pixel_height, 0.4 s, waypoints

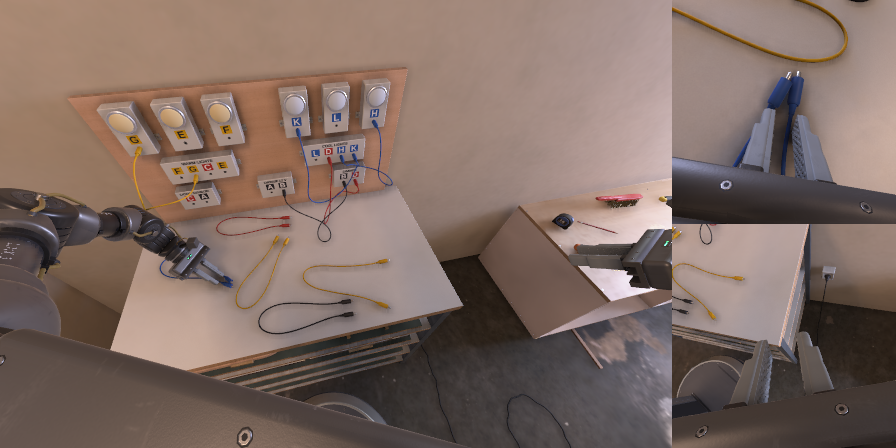R 473 411 266, -38 76 53, 81 -1 58, 25. L -379 726 386, 63 75 -21, -32 0 -95, 18. Base. Head 12 50. Camera 744, 0 77 64, 100 0 0

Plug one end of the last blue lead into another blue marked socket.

R581254333 L222278017500500500499 B500500500
